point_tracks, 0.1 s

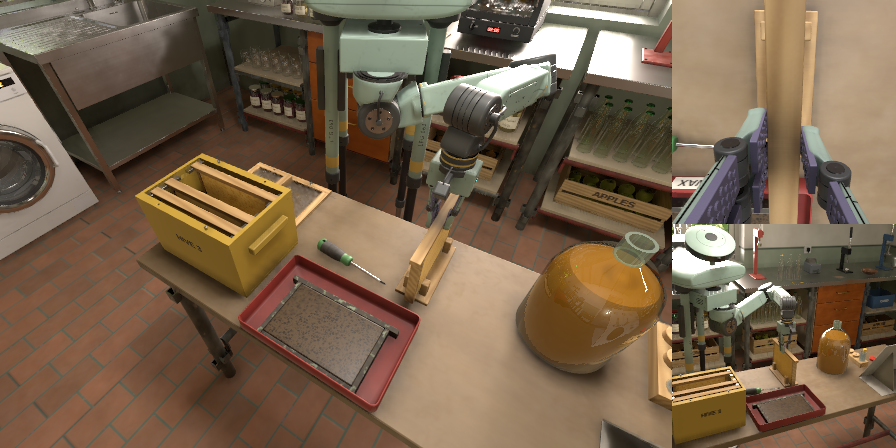R 223 -12 733, 1 71 71, 85 37 -38, 21. Base. Camera 686, -1 -71 -71
0: (452.8, 171.8, 0.648)
1: (430.4, 214.1, 0.741)
2: (449.1, 221.2, 0.725)
base: (0.000, 0.000, 0.000)

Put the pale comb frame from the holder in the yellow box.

0: (453.2, 170.8, 0.646)
1: (432.7, 214.2, 0.737)
2: (447.4, 219.7, 0.724)
